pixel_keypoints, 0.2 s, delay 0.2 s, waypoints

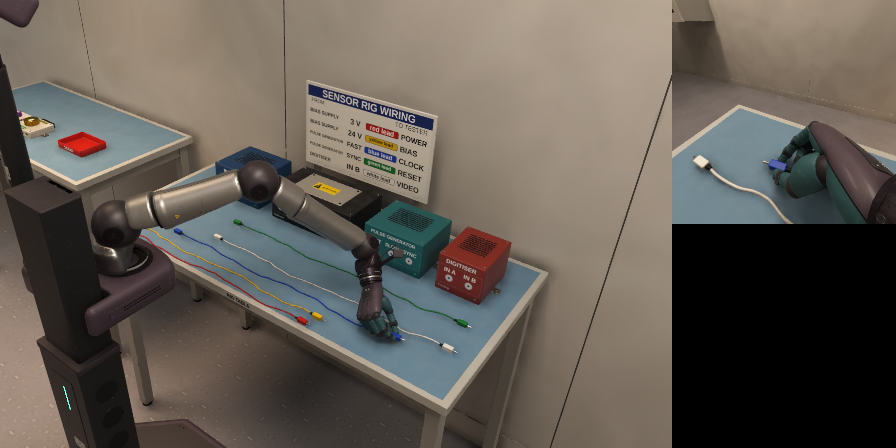R 145 279 1559, 52 83 20, -44 46 -77, 1, tips 15 35 124, 16 58 125, 6 44 73, -10 40 64, -21 39 58. Base. Camera 1077, 3 -85 -53

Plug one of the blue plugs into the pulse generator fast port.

R526572488552621495551627499t501505499i501493498m500500497r500500496l501500497 B500500500
